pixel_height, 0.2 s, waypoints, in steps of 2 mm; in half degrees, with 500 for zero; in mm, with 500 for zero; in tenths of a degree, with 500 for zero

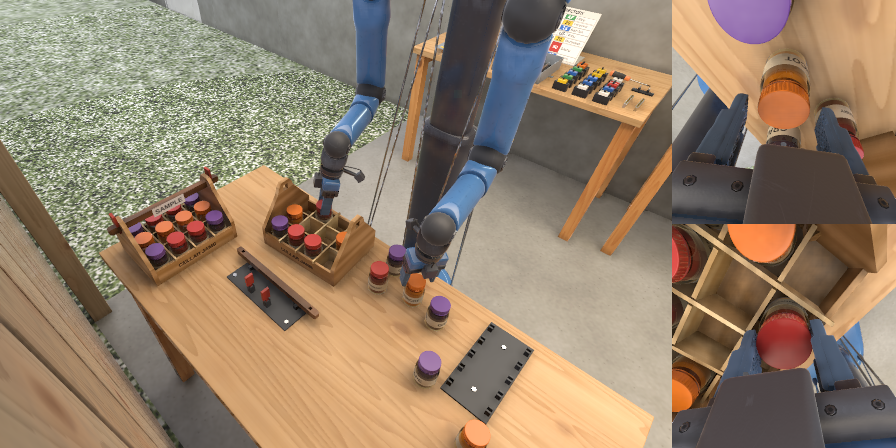R -28 835 959, -17 99 -2, -12 0 99, 49. L 226 840 674, -3 98 17, -98 0 -19, 67. Base. Camera 1759, 1 69 72, 100 -1 0

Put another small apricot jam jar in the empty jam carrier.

R323207456500500500489 L416280452500500500490 B500500500
